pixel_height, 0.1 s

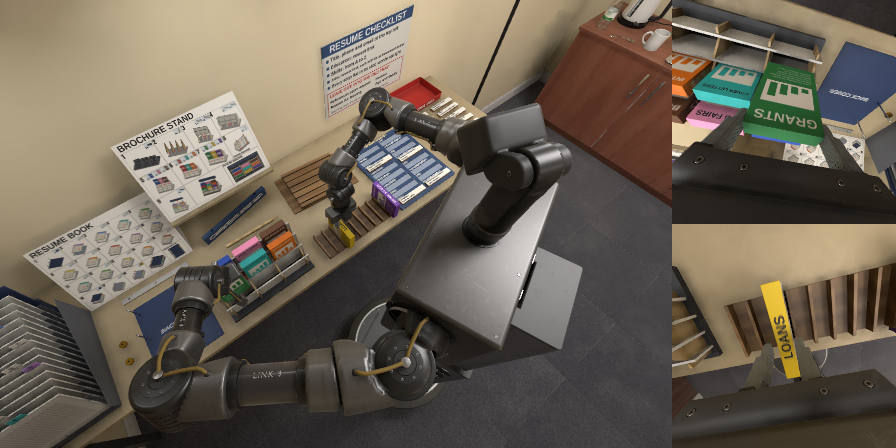R -10 1059 596, 0 100 0, 80 0 60, 30. L -378 927 322, -26 91 33, -79 0 -61, 95. Base. Camera 1184, -3 87 49, 100 3 0

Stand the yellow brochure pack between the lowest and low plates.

R341224103499501500500 L225280242500500500490 B500500500
